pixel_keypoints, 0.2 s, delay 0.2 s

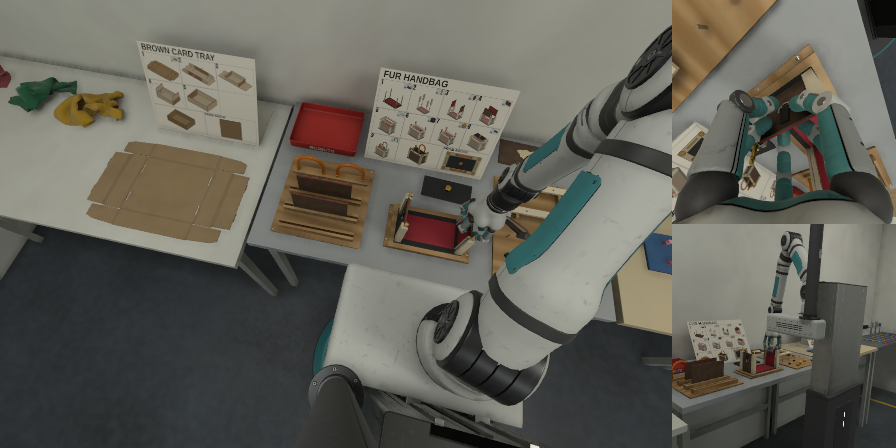R 401 5 896, 1 37 93, -97 -21 10, 32, tips 0 -23 147, 23 -7 147, 14 19 146, -15 20 147, -23 -7 146. Base. Camera 938, 0 -39 -92

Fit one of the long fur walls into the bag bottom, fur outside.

R658469475646499479630494478t500500500i500501500m500500500r500500500l500500500
